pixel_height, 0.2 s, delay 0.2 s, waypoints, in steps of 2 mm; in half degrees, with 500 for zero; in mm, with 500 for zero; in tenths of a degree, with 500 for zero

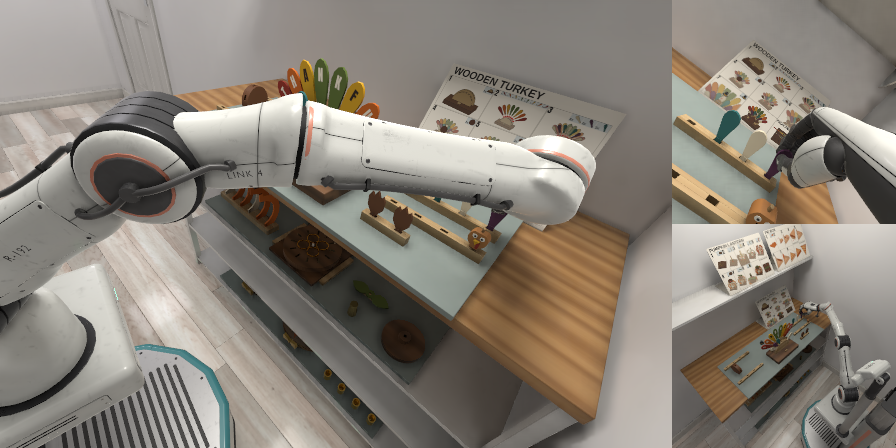R 379 340 489, 25 91 32, 56 -41 72, 0, tips 25 74 170, 31 94 179, 6 94 178, -14 57 94, -31 56 85. Base. Camera 1297, 8 65 76, 99 -12 0

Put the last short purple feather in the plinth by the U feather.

R505198493500499500500t501512494i499492498m500495498r500500500l501500500 B500500500
